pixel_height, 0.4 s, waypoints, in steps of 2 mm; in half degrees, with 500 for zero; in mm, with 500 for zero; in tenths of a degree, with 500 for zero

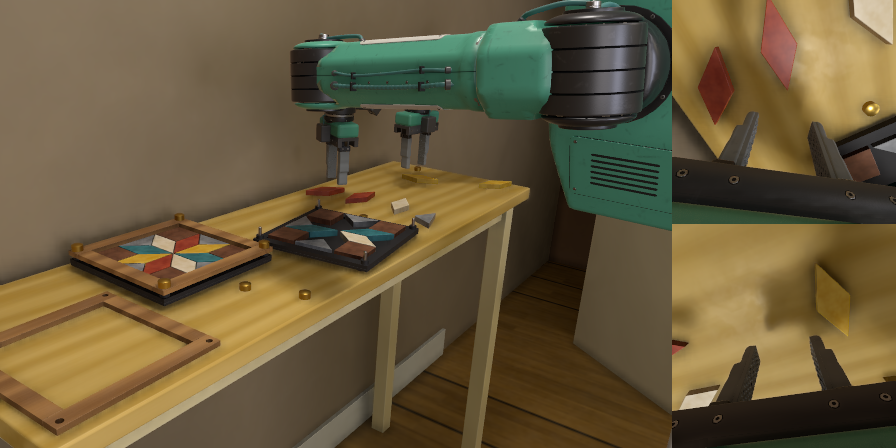R 203 354 1516, 0 100 0, 71 0 70, 52. L 16 353 1350, 0 100 -1, 38 -1 -93, 52. Base. Camera 1280, 1 33 95, 100 -4 0

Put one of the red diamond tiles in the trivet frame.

R421159459501506500500 L359175459501501499500 B500500500
